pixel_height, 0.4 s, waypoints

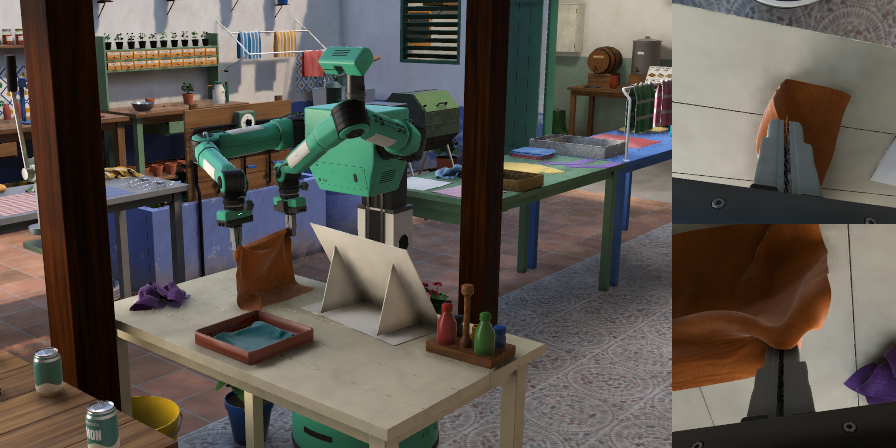R -316 712 2631, 4 100 -3, -68 1 -74, 2. L -153 713 2805, 4 100 -3, 74 -5 -67, 2. Base. Camera 887, 0 24 97, 100 1 0

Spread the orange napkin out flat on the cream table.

R237245175500500500498 L291231175500500500498 B500500500
